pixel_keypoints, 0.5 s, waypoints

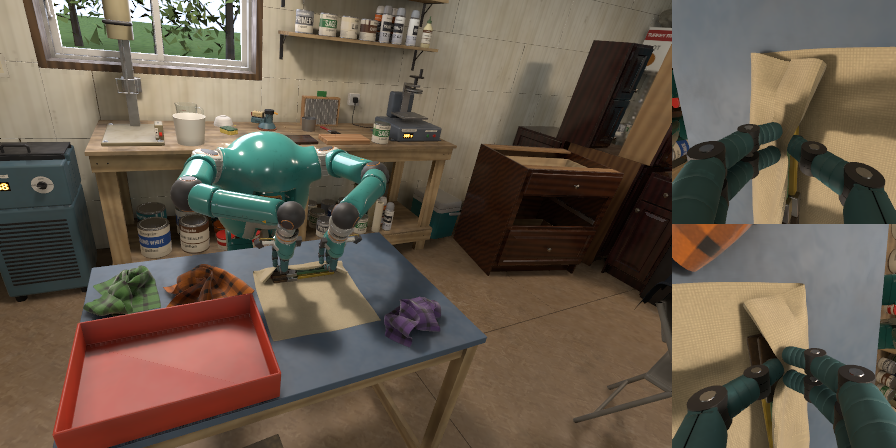R -169 123 1107, -24 62 75, -26 -78 56, 0, tips 0 -9 145, 12 7 146, -12 6 146. L -31 122 1149, -24 61 76, 25 79 -56, 3, tips 0 10 144, 12 -10 146, -12 -10 146. Base. Camera 689, 11 -88 -46

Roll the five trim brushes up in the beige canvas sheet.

R449523493445568487443549500t500487501i500514500m500514500 L499522493492565488488546499t500511501i500490501m500490501 B500500500
